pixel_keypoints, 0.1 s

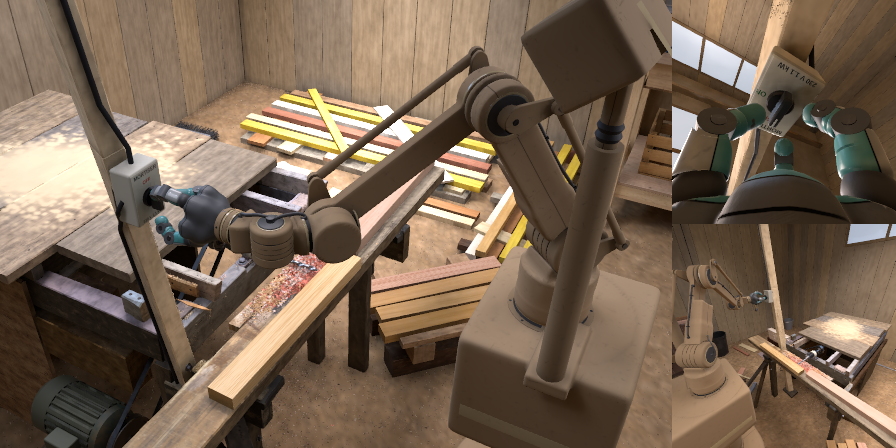R -294 -33 1237, -87 -28 41, -49 50 -71, 43, tips 0 -31 120, 28 16 119, -28 16 120. Camera 1903, 0 -82 -57

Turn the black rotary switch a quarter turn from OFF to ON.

R380493506334457500318475511t500510500i491495500m510494500
